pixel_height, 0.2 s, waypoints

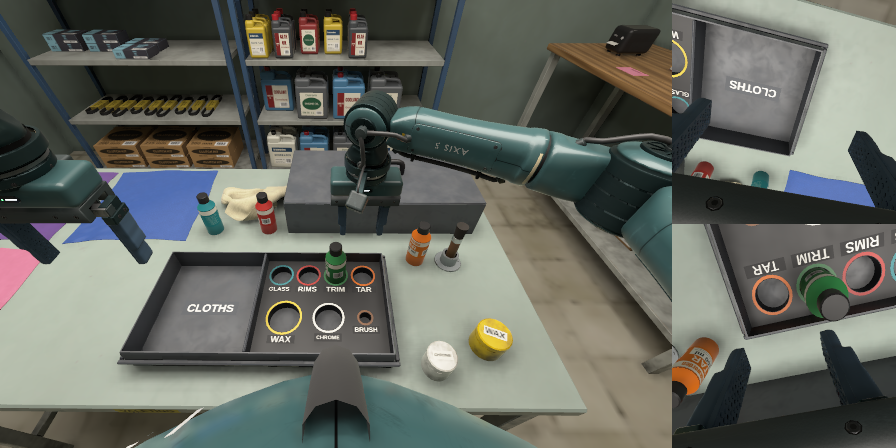R 47 383 374, 0 100 0, -100 0 1, 57. L -303 279 229, 0 100 0, -100 0 0, 110. Base. Head 0 45. Camera 539, 0 71 71, 100 0 0

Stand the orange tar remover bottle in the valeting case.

R383221155500500500503 L093251260 B500500500 E500499
